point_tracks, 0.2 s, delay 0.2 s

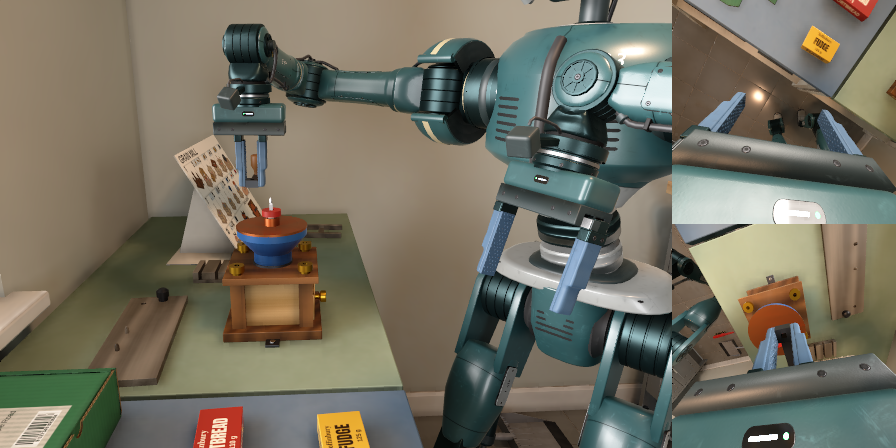R -138 -75 858, -1 96 28, -100 0 -3, 19. L 198 61 552, -29 95 15, -39 -25 89, 102. Base. Camera 444, 0 -96 -28
0: (248.8, 103.0, 0.825)
1: (263.3, 177.7, 0.859)
2: (239.3, 177.6, 0.858)
10: (561.4, 171.3, 0.534)
11: (484.7, 261.8, 0.606)
12: (566.7, 302.6, 0.498)
base: (0.000, 0.000, 0.000)

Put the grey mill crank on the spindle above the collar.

0: (267.0, 108.5, 0.873)
1: (278.1, 178.8, 0.908)
2: (260.6, 179.0, 0.906)
10: (561.3, 171.3, 0.534)
11: (484.7, 261.9, 0.606)
12: (566.6, 302.5, 0.498)
